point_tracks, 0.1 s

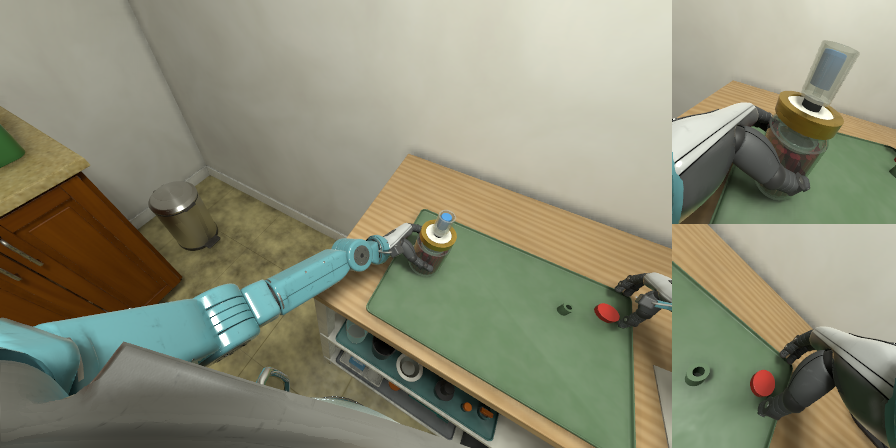R 627 177 599, 0 61 79, 56 -66 51, 73, tips 15 2 125, 24 90 125, 6 90 126. L 229 69 680, 84 47 27, -25 77 -59, 73, tips 15 -4 124, 21 -90 126, 4 -92 125. Base. Camera 642, 0 -61 -79
0: (678.2, 279.6, 0.505)
1: (623.5, 322.6, 0.576)
2: (624.7, 288.0, 0.623)
3: (0.015, 0.002, 0.125)
4: (0.024, 0.090, 0.125)
5: (0.006, 0.090, 0.126)
10: (389.5, 228.2, 0.648)
11: (426.9, 267.2, 0.653)
12: (428.7, 236.0, 0.708)
13: (0.015, -0.004, 0.124)
14: (0.021, -0.090, 0.126)
15: (0.004, -0.092, 0.125)
base: (0.000, 0.000, 0.000)

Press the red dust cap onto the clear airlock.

0: (677.3, 279.3, 0.505)
1: (622.8, 322.2, 0.576)
2: (624.1, 287.7, 0.623)
3: (0.015, 0.003, 0.125)
4: (0.024, 0.091, 0.125)
5: (0.006, 0.091, 0.126)
10: (389.5, 228.2, 0.648)
11: (427.1, 264.5, 0.657)
12: (428.6, 238.4, 0.703)
13: (0.017, -0.027, 0.123)
14: (0.020, -0.075, 0.126)
15: (0.005, -0.085, 0.125)
